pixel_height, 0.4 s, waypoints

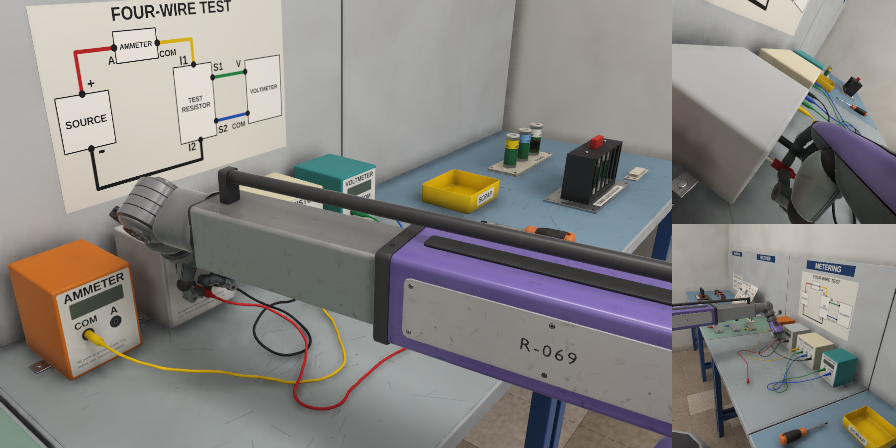R -204 481 824, -14 98 10, 59 0 81, 0, tips 17 38 104, 19 57 103, 7 32 70, -8 28 64, -17 31 57. Base. Camera 532, 0 40 92, 100 0 0

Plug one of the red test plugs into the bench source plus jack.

R202295052500501500500t504522480i504481486m500500500r500500500l501500501 B500500500
